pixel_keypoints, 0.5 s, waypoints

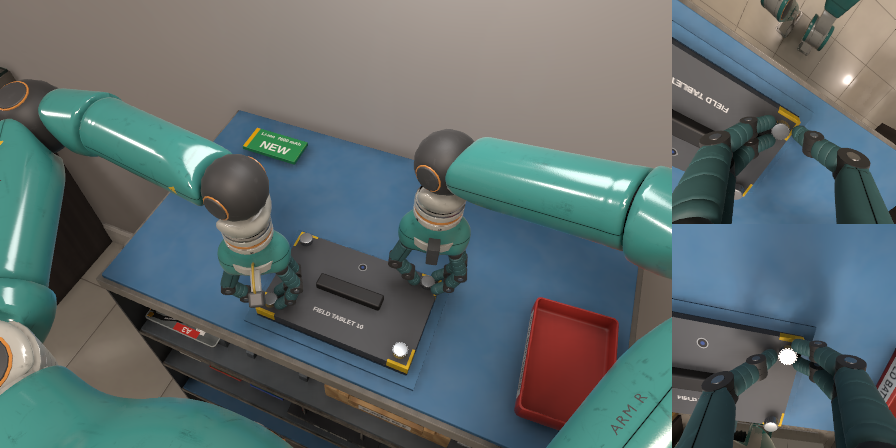R 129 79 753, 3 62 78, 98 12 -13, 15, tips 0 -16 146, 12 16 147, -12 17 147. L -99 103 744, 4 61 79, -99 10 -3, 17, tips 0 17 145, 12 -17 146, -12 -17 146. Base. Camera 700, -4 -61 -79

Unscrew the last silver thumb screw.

R597502502582576502594582501t500514494i500489496m500488495 L417535500421605503440607497t500495499i500503499m500505499 B500500500
